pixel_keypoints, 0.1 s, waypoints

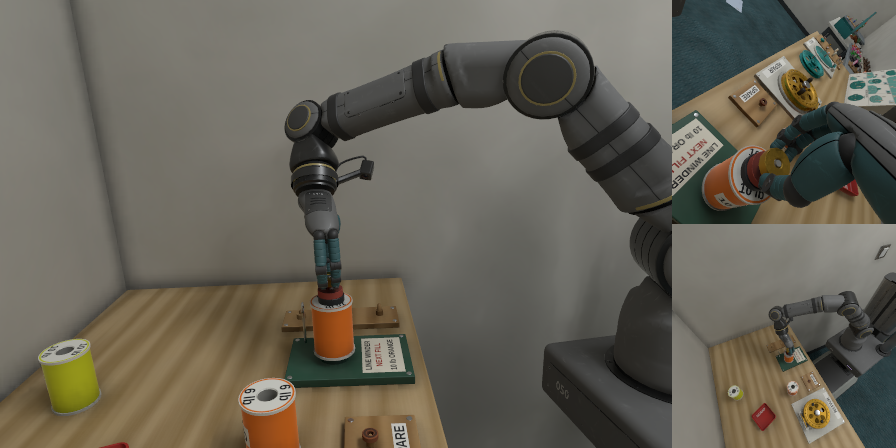R -9 70 623, 6 96 27, 1 27 -96, 21, tips 13 23 103, 20 56 105, 4 57 104. Base. Camera 366, -6 -96 -27

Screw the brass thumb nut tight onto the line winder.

R486445499500572482485581517t502519494i498490497m501491497 B500500500
